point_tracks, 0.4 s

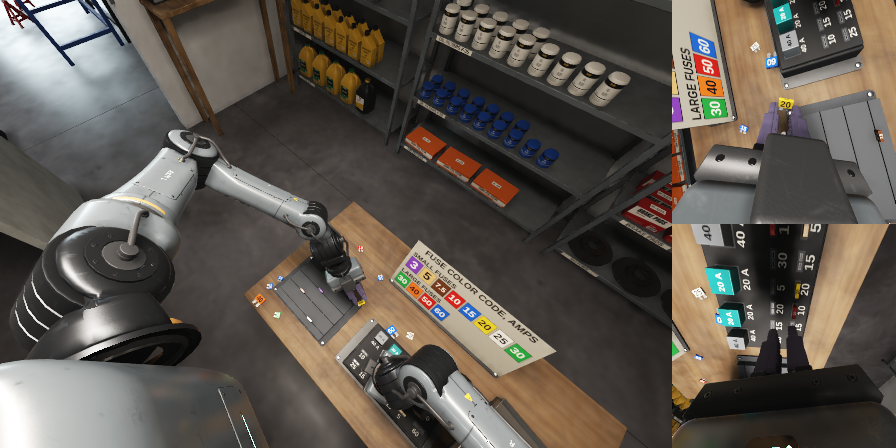R 98 375 698, -8 40 91, -52 77 -38, 14. L 65 209 790, 43 74 51, -89 45 8, 18. Base. Camera 893, 0 -48 -88
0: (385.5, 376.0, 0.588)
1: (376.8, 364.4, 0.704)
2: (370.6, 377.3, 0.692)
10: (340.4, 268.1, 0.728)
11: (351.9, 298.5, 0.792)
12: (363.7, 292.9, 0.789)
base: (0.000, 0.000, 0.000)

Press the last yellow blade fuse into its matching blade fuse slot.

0: (393.3, 356.3, 0.598)
1: (369.6, 335.2, 0.714)
2: (370.6, 350.2, 0.708)
10: (332.3, 274.3, 0.720)
11: (350.1, 308.7, 0.761)
12: (357.3, 301.4, 0.770)
